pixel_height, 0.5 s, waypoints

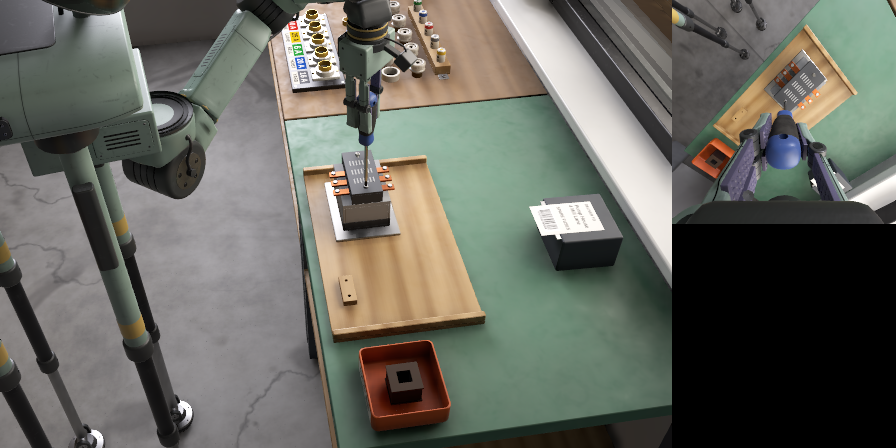R 41 741 1044, 1 100 0, 58 0 81, 31. Base. Camera 1012, -1 69 72, 100 1 0

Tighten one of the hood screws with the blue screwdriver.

R364113267500639500491 B500500500
